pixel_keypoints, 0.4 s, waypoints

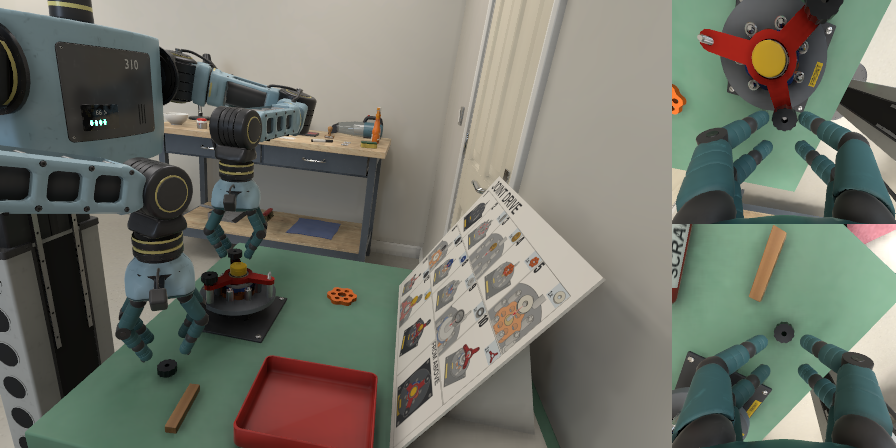R -239 163 543, -9 94 34, -92 6 -38, 33, tips 19 -25 131, 19 25 131, -19 24 131, -19 -24 131. L -187 43 729, -8 93 34, -99 -5 -12, 30, tips 18 23 131, 19 -23 131, -19 -21 130, -19 21 130. Base. Camera 403, 9 -94 -34

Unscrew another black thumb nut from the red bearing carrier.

R325557501351666500311676501t500500500i500500500m500499500r500500500 L409444489406531516412544462t500496500i500505500m500503500r500497500 B499500500
